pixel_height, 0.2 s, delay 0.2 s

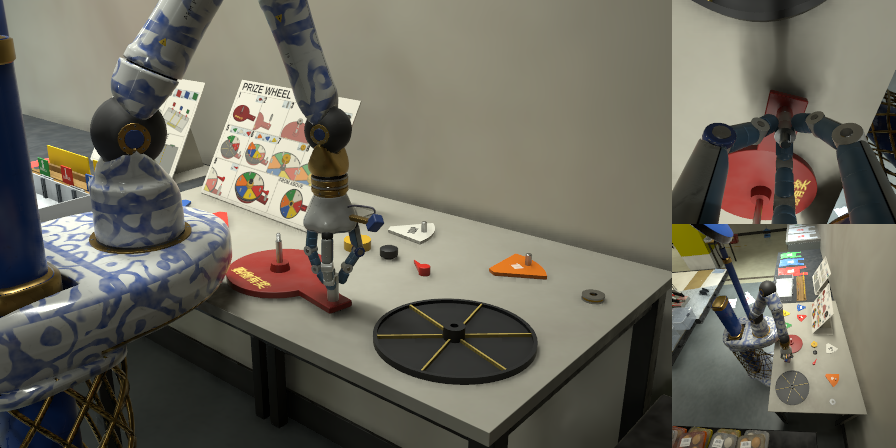R -16 520 1144, 1 100 0, -93 0 -36, 15, tips 0 -15 147, 14 8 147, -12 8 147. Base. Camera 576, -1 35 94, 100 2 0

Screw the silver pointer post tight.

R332276058500523500485t500509495i489493494m510492494 B500500500
